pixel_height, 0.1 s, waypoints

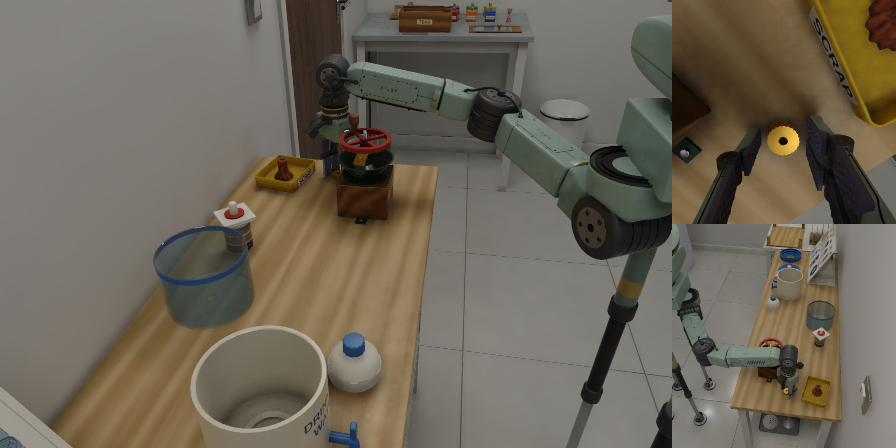R -22 601 1161, 0 100 0, -59 0 81, 46. Base. Camera 623, -3 55 84, 100 5 0

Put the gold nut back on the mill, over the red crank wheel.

R337170023500500500500 B500500500
